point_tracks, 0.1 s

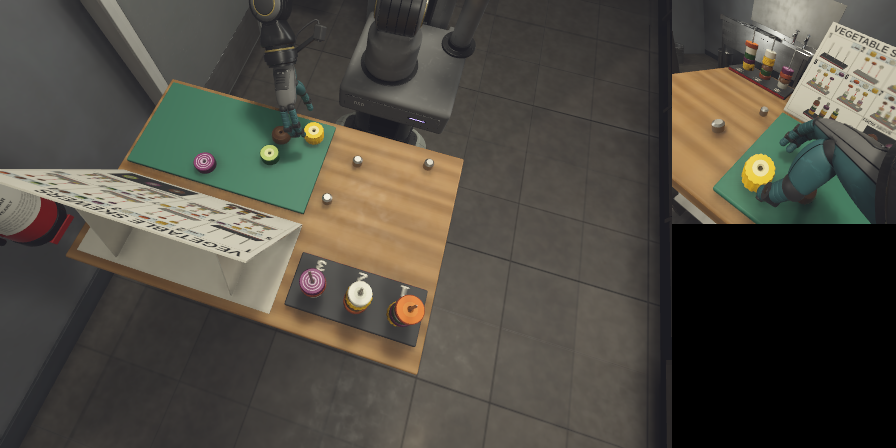R -67 -225 741, 36 41 84, -26 91 -33, 57, tips 12 4 105, 18 74 105, 4 74 105. Base. Camera 690, 1 -34 -94
0: (275.9, 75.5, 0.641)
1: (309.0, 104.3, 0.754)
2: (298.6, 133.1, 0.729)
3: (0.012, 0.004, 0.105)
4: (0.018, 0.074, 0.105)
5: (0.004, 0.074, 0.105)
base: (0.000, 0.000, 0.000)

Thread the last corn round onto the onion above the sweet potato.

0: (281.6, 81.3, 0.652)
1: (313.4, 108.8, 0.765)
2: (303.3, 137.4, 0.739)
